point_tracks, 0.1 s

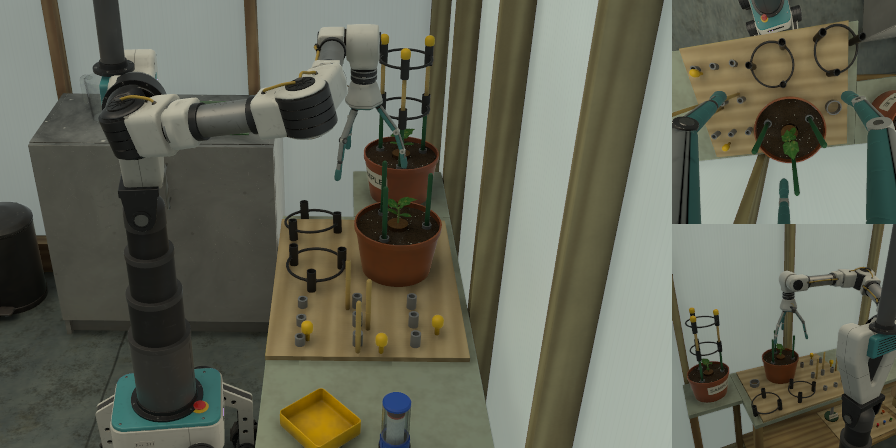R 65 -148 2067, 1 86 50, 62 -40 67, 175, tips 0 -97 200, 83 48 200, -83 48 200. Base. Camera 2074, 0 -85 -52
0: (362.6, 113.3, 2.006)
1: (336.7, 175.3, 2.001)
2: (386.4, 146.3, 2.133)
3: (0.000, -0.097, 0.200)
4: (0.083, 0.048, 0.200)
5: (-0.083, 0.048, 0.200)
base: (0.000, 0.000, 0.000)

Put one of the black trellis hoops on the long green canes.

0: (346.1, 120.4, 2.064)
1: (320.1, 180.3, 2.058)
2: (370.6, 153.1, 2.188)
4: (0.084, 0.048, 0.200)
